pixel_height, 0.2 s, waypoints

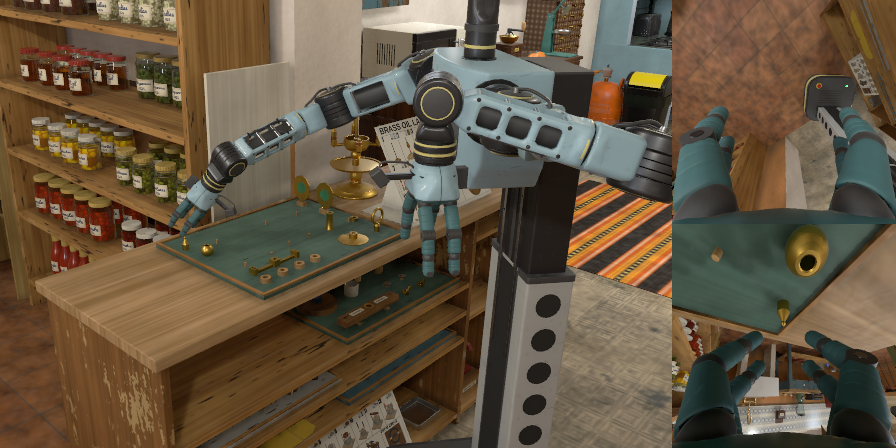R -377 667 1664, -58 80 14, -23 0 -97, 43, tips 19 -29 131, 19 30 131, -19 29 131, -19 -29 131. L 142 417 953, 0 100 0, -16 0 99, 112, tips 19 66 131, 19 -66 131, -19 -66 131, -19 66 131. Base. Camera 751, 1 37 93, 100 -1 0

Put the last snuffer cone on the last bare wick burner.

R182224079500500502501t500500500i500500500m500500500r500500500 L428246335 B500500500
